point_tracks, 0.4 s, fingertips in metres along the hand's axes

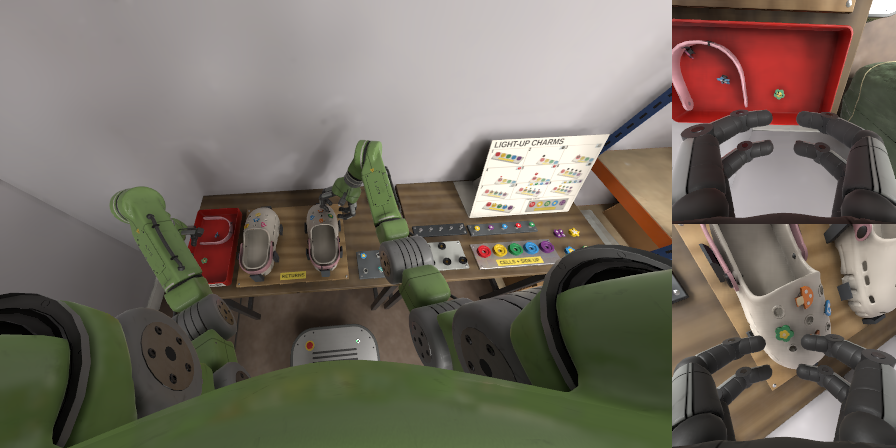R -10 -46 806, -40 58 70, -88 -46 -13, 34, tips 18 -25 130, 18 25 130, -18 21 130, -18 -21 130. L -473 86 713, -14 51 85, 8 86 -50, 23, tips 18 20 131, 18 -20 131, -18 -19 130, -18 19 130. Base. Head -5 60. Camera 773, 0 -50 -87
0: (346.9, 187.0, 0.722)
1: (338.7, 213.7, 0.810)
2: (325.4, 206.7, 0.803)
3 thumb: (0.018, -0.025, 0.130)
4 index: (0.018, 0.025, 0.130)
5 middle: (-0.018, 0.021, 0.130)
6 ring: (-0.018, -0.021, 0.130)
10: (167.5, 232.4, 0.611)
11: (184.7, 256.5, 0.702)
12: (188.1, 244.0, 0.724)
13 thumb: (0.018, 0.020, 0.131)
14 index: (0.018, -0.020, 0.131)
15 middle: (-0.018, -0.019, 0.130)
16 ring: (-0.018, 0.019, 0.130)
base: (0.000, 0.000, 0.000)
head: (-0.086, 1.047)

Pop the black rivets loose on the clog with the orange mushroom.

0: (339.6, 188.9, 0.660)
1: (336.7, 216.8, 0.753)
2: (322.3, 212.6, 0.747)
3 thumb: (0.018, -0.023, 0.130)
4 index: (0.018, 0.023, 0.130)
5 middle: (-0.018, 0.023, 0.130)
6 ring: (-0.018, -0.023, 0.130)
10: (167.5, 232.4, 0.612)
11: (184.7, 256.5, 0.703)
12: (188.1, 244.0, 0.724)
14 index: (0.018, -0.019, 0.131)
15 middle: (-0.018, -0.018, 0.130)
head: (-0.083, 1.046)
